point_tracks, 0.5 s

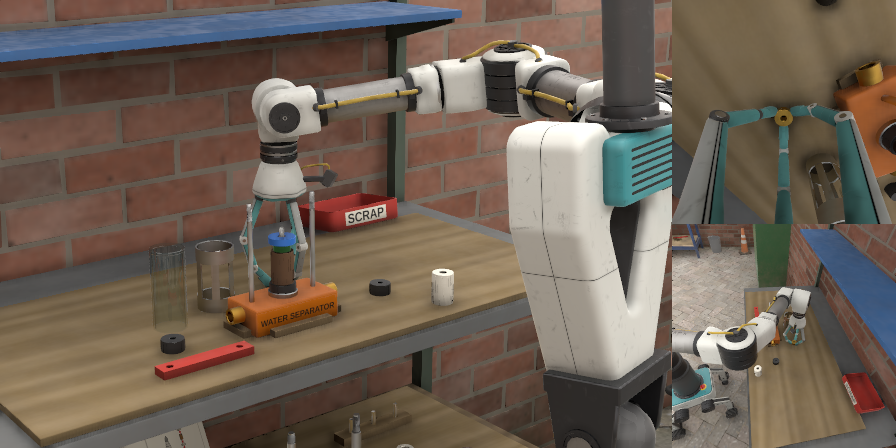R -90 92 1837, 1 96 29, -38 27 -88, 22, tips 0 -18 199, 15 8 198, -16 9 199. Base. Camera 637, -1 -96 -29
0: (279.0, 209.0, 1.803)
1: (285.9, 275.3, 1.856)
2: (274.8, 283.4, 1.818)
3: (0.000, -0.018, 0.199)
4: (0.015, 0.008, 0.198)
5: (-0.016, 0.009, 0.199)
base: (0.000, 0.000, 0.000)

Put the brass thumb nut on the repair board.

0: (279.0, 209.1, 1.803)
1: (287.6, 274.2, 1.862)
2: (273.1, 284.8, 1.813)
3: (0.000, -0.025, 0.199)
4: (0.021, 0.012, 0.199)
5: (-0.022, 0.012, 0.199)
